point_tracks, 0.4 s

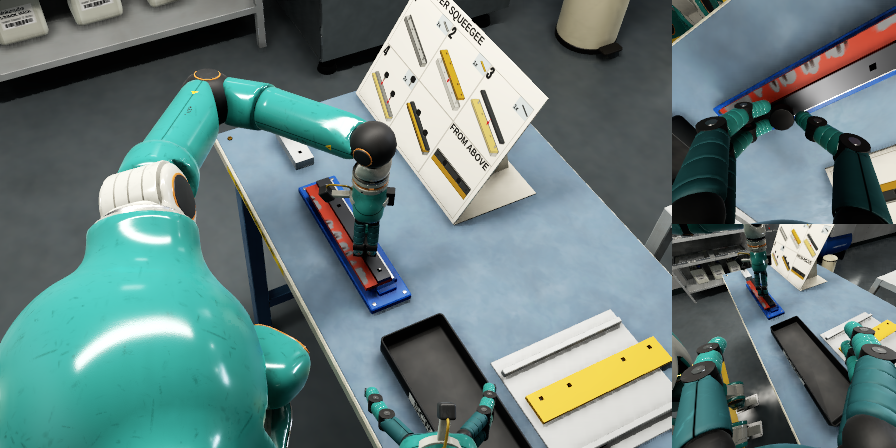R 120 221 954, 4 -40 91, 100 2 -3, 126, tips 0 -75 146, 12 74 147, -12 74 147. L 53 25 1334, -2 63 78, 9 -77 63, 25, tips 0 21 145, 12 -22 146, -12 -19 146. Base. Camera 1120, 1 -63 -77
0: (438.5, 463.3, 0.844)
1: (372.3, 396.0, 0.956)
2: (488.0, 399.1, 0.952)
3: (0.000, -0.075, 0.146)
4: (0.012, 0.074, 0.147)
5: (-0.012, 0.074, 0.147)
10: (368.4, 192.6, 1.241)
11: (365.9, 227.3, 1.348)
12: (364.2, 247.3, 1.320)
13: (0.000, 0.021, 0.145)
14: (0.012, -0.022, 0.146)
15: (-0.012, -0.019, 0.146)
base: (0.000, 0.000, 0.000)

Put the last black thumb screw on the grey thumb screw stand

0: (438.4, 463.1, 0.844)
1: (372.3, 395.8, 0.956)
2: (487.9, 399.0, 0.952)
10: (368.6, 192.7, 1.241)
11: (376.4, 232.4, 1.341)
12: (354.9, 242.4, 1.327)
14: (0.012, -0.021, 0.146)
